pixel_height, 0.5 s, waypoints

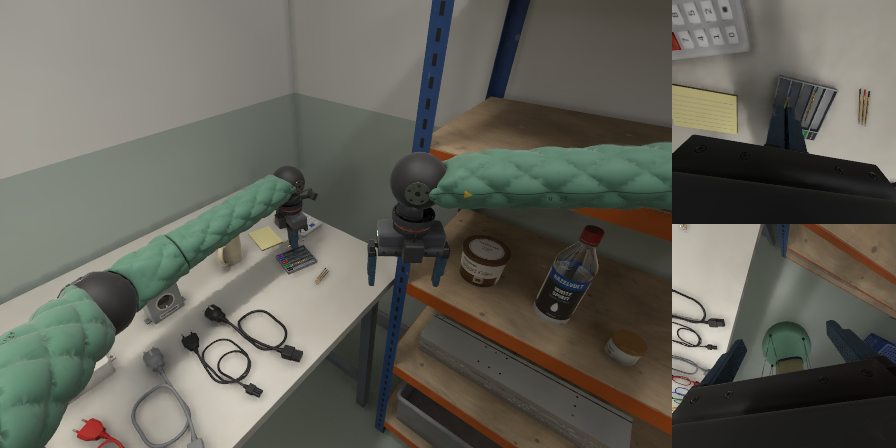R 128 464 474, 0 100 0, 100 0 -2, 110. L -128 650 814, 0 100 0, 55 0 -84, 2. Camera 695, 0 58 81, 100 0 0

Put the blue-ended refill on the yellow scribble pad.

R403277231500500500500 L281235049500530500498
